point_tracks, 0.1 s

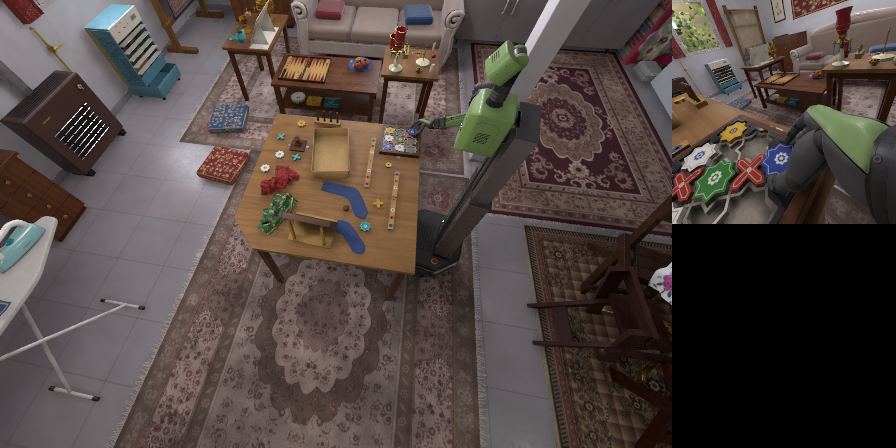R 553 -667 2006, -67 49 56, -21 -85 49, 36, tips 16 13 124, 15 82 125, 7 45 63, -10 43 56. Base. Camera 1482, -3 -49 -87
0: (426.5, 118.3, 1.939)
1: (413.5, 132.7, 1.993)
2: (410.9, 127.3, 2.020)
3: (0.016, 0.013, 0.124)
4: (0.015, 0.082, 0.125)
5: (0.007, 0.045, 0.063)
6: (-0.010, 0.043, 0.056)
base: (0.000, 0.000, 0.000)

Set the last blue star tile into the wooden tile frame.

0: (427.1, 117.2, 1.921)
1: (414.7, 132.5, 1.971)
2: (411.2, 126.6, 2.002)
3: (0.015, 0.007, 0.124)
4: (0.015, 0.088, 0.125)
5: (0.007, 0.044, 0.068)
6: (-0.010, 0.041, 0.060)
